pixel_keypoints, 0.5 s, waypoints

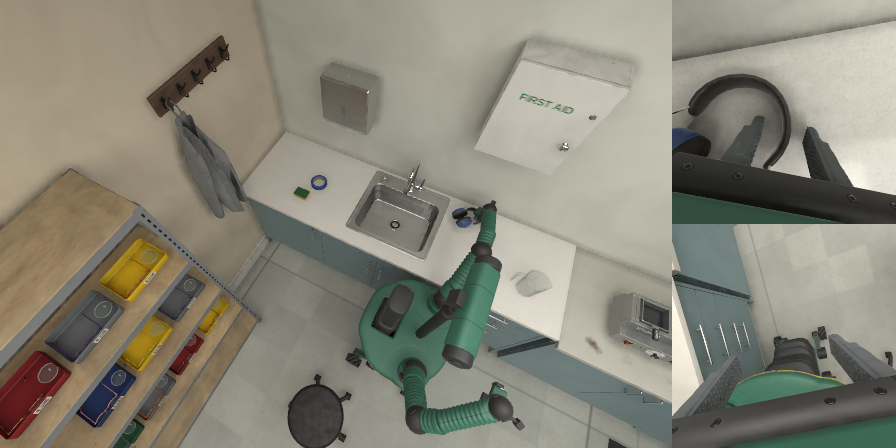R 602 690 1217, 30 40 87, -49 84 -22, 110. L 904 -18 1961, 22 23 95, 63 71 -32, 50. Base. Camera 2669, -2 -48 -88

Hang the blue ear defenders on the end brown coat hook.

R656766500 L646488504643497507639492501 B500500500
